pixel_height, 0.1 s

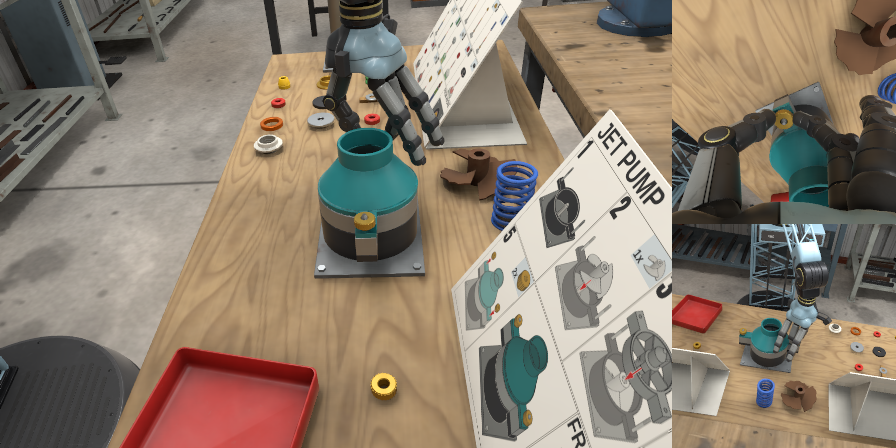R 14 415 754, 0 100 0, 84 0 -54, 21, tips 0 -23 175, 30 105 172, 0 21 177, -30 102 173. Base. Camera 536, -6 62 78, 100 9 0

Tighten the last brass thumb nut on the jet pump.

R366132121500510500487t500499500i500502499m500499500r500505497 B500500500
